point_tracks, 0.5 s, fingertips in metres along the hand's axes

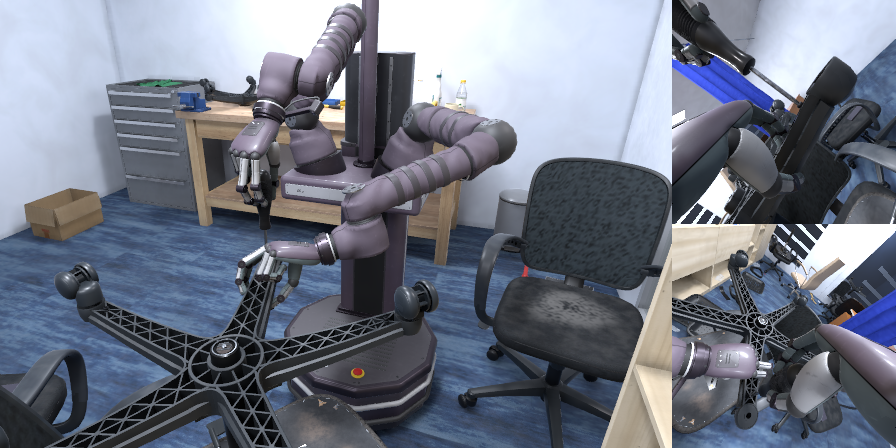R -141 -53 868, 1 91 41, -44 37 -82, 26, tips 15 18 140, 23 57 140, 6 62 139, -9 37 57, -23 36 52. L -155 141 876, -57 82 6, 81 56 14, 44, tips 16 -9 140, 24 -67 142, 6 -70 141, -9 -36 58, -23 -36 52. Camera 1370, 0 -91 -41
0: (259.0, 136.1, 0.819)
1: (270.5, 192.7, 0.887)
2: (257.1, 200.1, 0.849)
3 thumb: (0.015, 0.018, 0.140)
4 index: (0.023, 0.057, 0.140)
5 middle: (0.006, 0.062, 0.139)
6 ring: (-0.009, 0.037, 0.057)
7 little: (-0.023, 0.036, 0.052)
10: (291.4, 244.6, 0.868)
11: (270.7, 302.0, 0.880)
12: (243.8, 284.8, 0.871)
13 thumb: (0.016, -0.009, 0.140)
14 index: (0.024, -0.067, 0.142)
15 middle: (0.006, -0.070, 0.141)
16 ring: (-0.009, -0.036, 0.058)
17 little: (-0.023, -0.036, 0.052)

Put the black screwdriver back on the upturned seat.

0: (258.8, 132.1, 0.817)
1: (267.9, 190.4, 0.878)
2: (258.9, 195.2, 0.853)
3 thumb: (0.014, 0.044, 0.133)
4 index: (0.022, 0.049, 0.137)
5 middle: (0.006, 0.049, 0.134)
10: (291.5, 244.4, 0.868)
11: (271.3, 302.2, 0.880)
12: (243.7, 284.6, 0.871)
13 thumb: (0.016, -0.007, 0.140)
14 index: (0.024, -0.069, 0.142)
15 middle: (0.006, -0.072, 0.141)
16 ring: (-0.009, -0.037, 0.058)
